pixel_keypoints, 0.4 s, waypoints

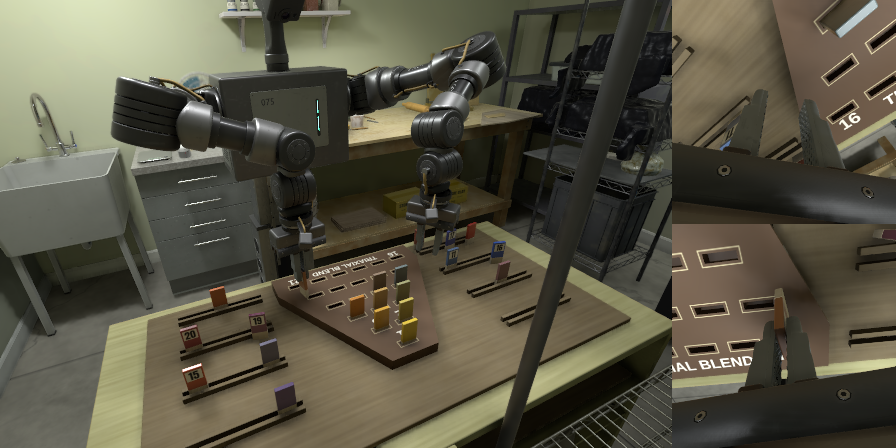R -78 112 796, 3 89 46, -86 26 -44, 7. L 224 57 863, 1 86 50, -86 -25 45, 29. Base. Camera 571, -4 -89 -46

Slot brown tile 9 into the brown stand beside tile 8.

R485503492495573485486572507 L619457548607516549621528531 B500500500
